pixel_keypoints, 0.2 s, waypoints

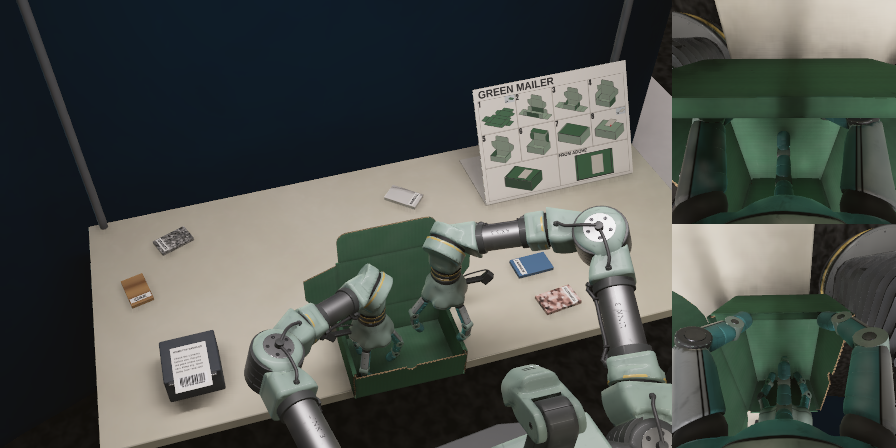R 226 206 1638, 6 71 70, -30 68 -67, 82, tips 0 -48 146, 42 26 147, -43 25 146. L 79 293 1675, 5 71 70, -68 -49 55, 57, tips 0 36 147, 32 -18 147, -32 -19 147. Base. Camera 1409, -4 -71 -70

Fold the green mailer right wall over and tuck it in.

R625569497621602497613652498t500500500i498498502m500500500 L537641500524677500553708500t500500500i502496502m499500501 B500500500
